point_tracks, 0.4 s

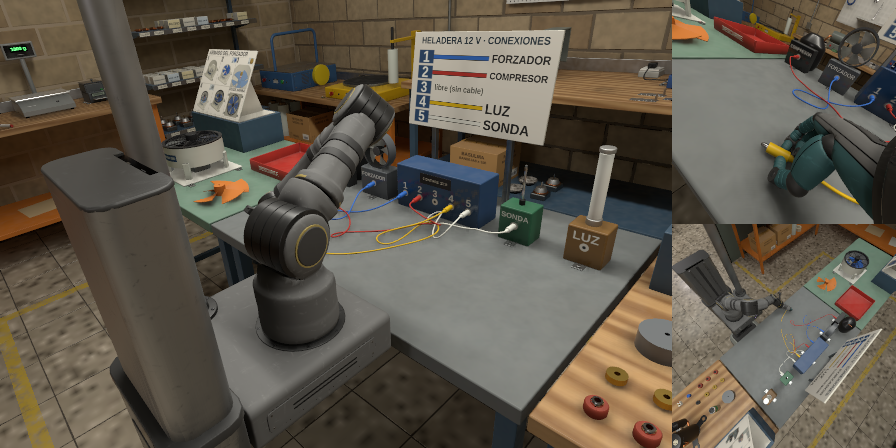R -130 53 1182, -24 74 63, 56 -42 71, 2, tips 14 27 89, 15 48 91, 5 36 59. Base. Camera 573, -9 -89 -46
0: (294.5, 208.6, 1.106)
1: (283.3, 244.9, 1.174)
2: (288.7, 241.1, 1.190)
3: (0.014, 0.027, 0.089)
4: (0.015, 0.048, 0.091)
5: (0.005, 0.036, 0.059)
base: (0.000, 0.000, 0.000)

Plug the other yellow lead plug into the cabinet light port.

0: (309.8, 201.9, 1.075)
1: (298.3, 238.0, 1.149)
2: (303.9, 234.9, 1.161)
3: (0.015, 0.032, 0.089)
4: (0.016, 0.044, 0.090)
5: (0.005, 0.036, 0.056)
